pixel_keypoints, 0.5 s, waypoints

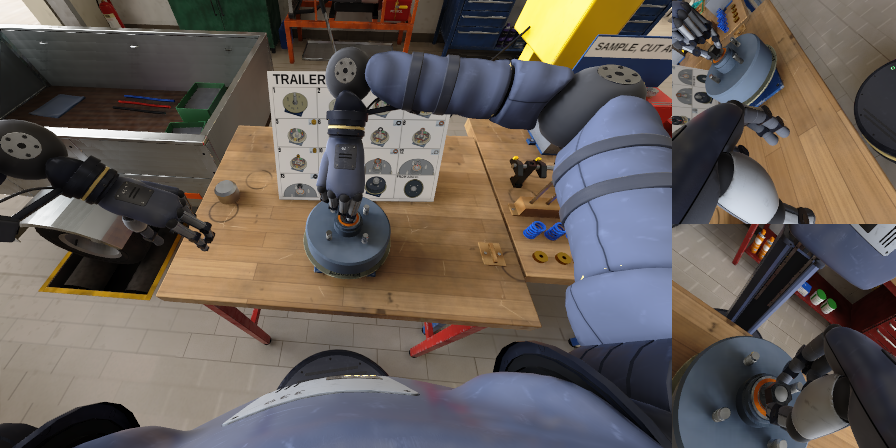R 26 -26 478, 0 56 83, -8 83 -56, 8, tips 14 31 124, 15 63 125, 7 45 63, -10 43 56, -22 42 51. L -290 32 467, 0 56 83, -100 -4 3, 75, tips 15 -2 124, 24 -92 125, 6 -92 125, -10 -40 66, -21 -39 60. Base. Head -7 56. Camera 1393, 0 -56 -83

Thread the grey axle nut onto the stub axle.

R516410497518478486508482511t504530488i505471487m500500501r500500500l501500500 L304463499322522499368525500t500500500i500500500m500500500r500500500l500500500 B500500500 E500500
